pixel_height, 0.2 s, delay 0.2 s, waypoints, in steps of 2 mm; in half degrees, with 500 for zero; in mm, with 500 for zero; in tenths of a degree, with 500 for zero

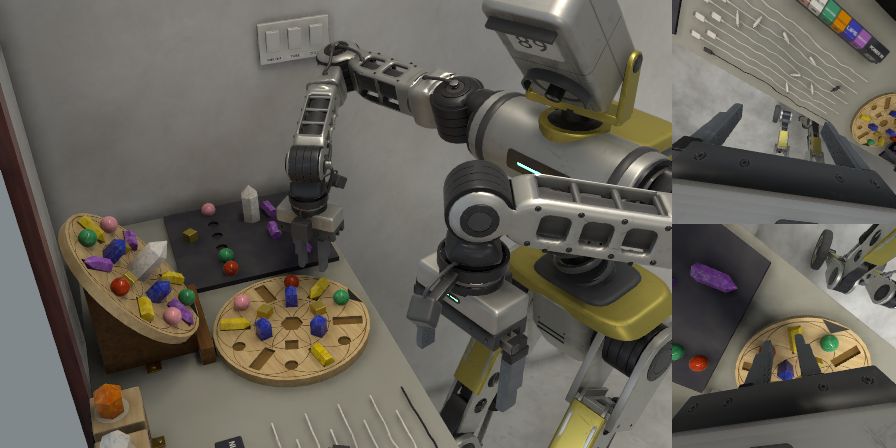R -70 861 1152, 1 100 1, 91 0 -41, 31. L 118 598 608, 0 100 0, -60 0 80, 110. Base. Camera 1728, -2 56 83, 100 3 0

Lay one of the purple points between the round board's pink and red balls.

R296231443500468500503 L464364565 B500500500
